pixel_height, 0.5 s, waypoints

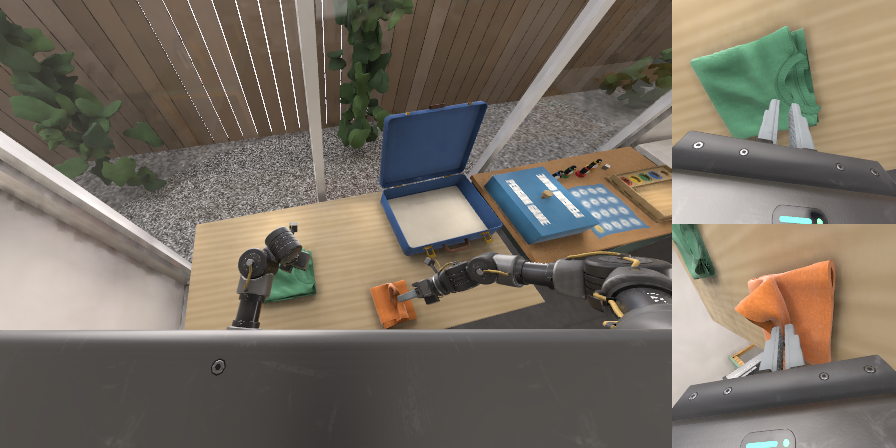R 230 795 193, -71 69 -14, 67 72 18, 5. L -139 722 288, -3 99 14, 95 7 -30, 14. Base. Head 0 58. Camera 840, 0 85 53, 100 0 0

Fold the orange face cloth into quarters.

R402298032499500507495 L294263118 B500500500
